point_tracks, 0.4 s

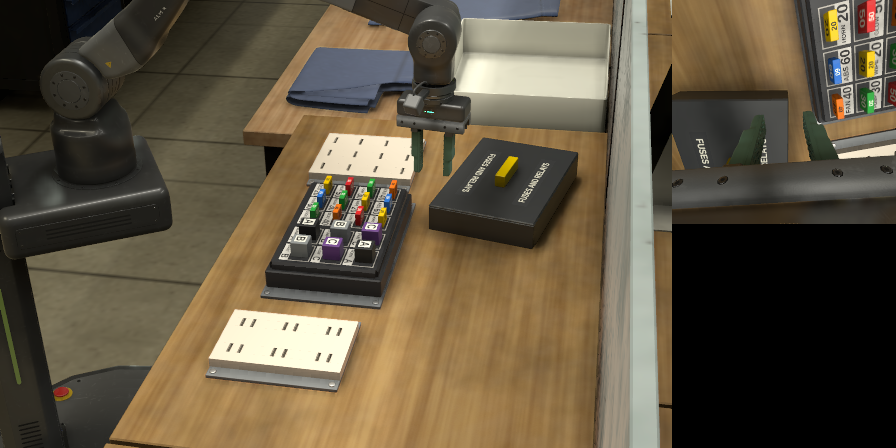R 160 -96 1843, 3 87 50, -94 -15 32, 39. Base. Camera 963, -4 -87 -50
0: (432.9, 97.1, 1.783)
1: (449.2, 166.9, 1.833)
2: (414.9, 162.2, 1.852)
base: (0.000, 0.000, 0.000)

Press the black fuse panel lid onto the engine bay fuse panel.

0: (481.6, 81.3, 1.831)
1: (496.9, 149.9, 1.880)
2: (463.4, 145.1, 1.901)
